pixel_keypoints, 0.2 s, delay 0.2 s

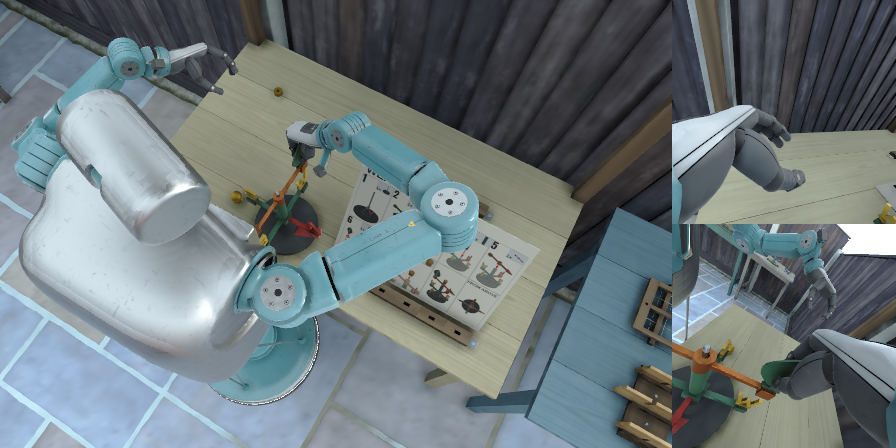R -84 -160 1178, -13 40 91, -75 -64 18, 0, tips 15 40 124, 23 50 126, 6 53 124. L -267 -347 1204, 70 52 48, -41 85 -32, 48, tips 15 -15 124, 24 -78 125, 6 -78 125. Base. Camera 1266, -1 -35 -94

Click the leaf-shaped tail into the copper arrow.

R467352494467401494459391495t505535481i495481491m499484491 L347232501382301500397266501t500500500i500500500m500500500 B500500500
